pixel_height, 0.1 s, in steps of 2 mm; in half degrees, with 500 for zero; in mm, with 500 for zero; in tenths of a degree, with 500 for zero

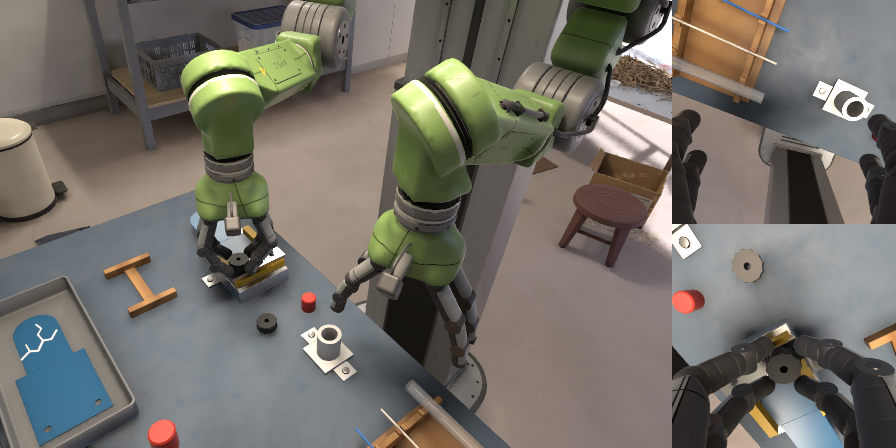R -115 489 524, 0 100 0, -98 0 -20, 15, tips 18 -16 147, 18 16 146, -18 16 146, -18 -16 147. L 100 434 375, 0 100 0, -88 0 48, 126, tips 18 74 147, 18 -74 147, -18 -74 147, -18 74 147. Base. Camera 1377, 3 62 78, 100 -5 0

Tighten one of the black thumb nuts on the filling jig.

R238258444500500500496t500503500i500498500m500498500r500503500 L402317471 B500500500
